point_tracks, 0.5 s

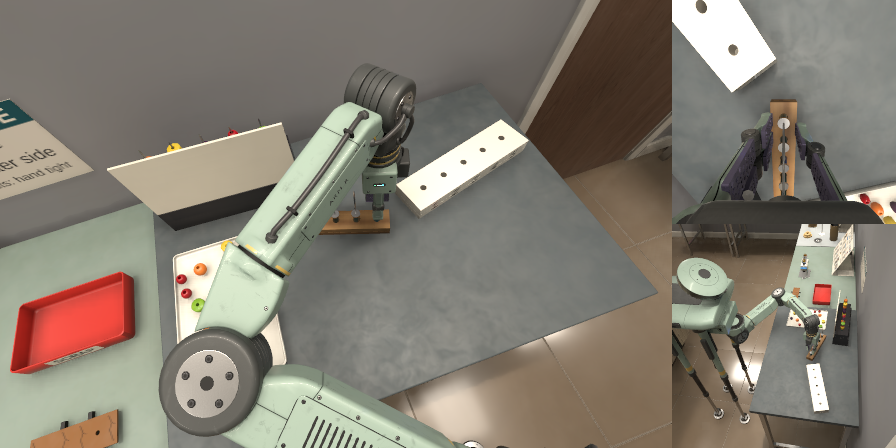R 79 -39 631, 10 48 87, -3 88 -48, 28. Base. Camera 1486, -10 -47 -88
0: (377.4, 162.1, 0.526)
1: (376.2, 191.7, 0.642)
2: (377.0, 213.5, 0.619)
base: (0.000, 0.000, 0.000)

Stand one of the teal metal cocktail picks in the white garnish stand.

0: (377.2, 173.0, 0.550)
1: (376.1, 199.5, 0.667)
2: (376.8, 220.8, 0.644)
